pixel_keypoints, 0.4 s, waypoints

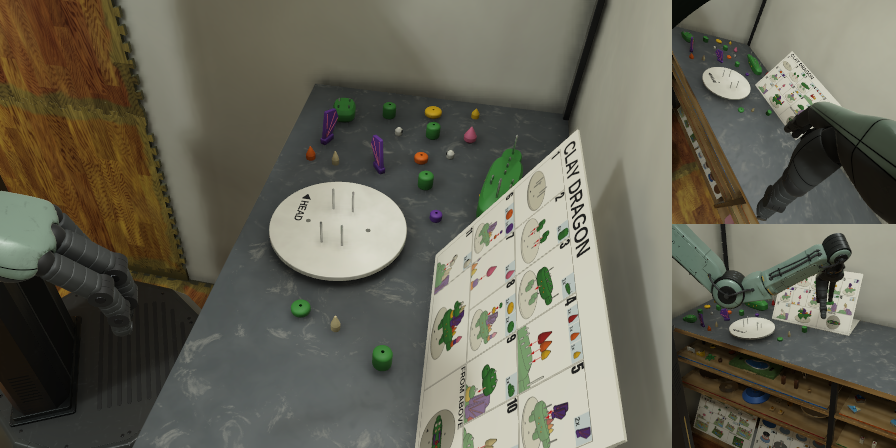R -262 75 544, 0 72 69, 97 -17 17, 115, tips 19 -13 148, 27 125 149, 5 126 150, -16 126 145. Base. Camera 715, -1 -72 -69

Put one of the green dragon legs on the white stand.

R152477499132648499282604499 B504500553
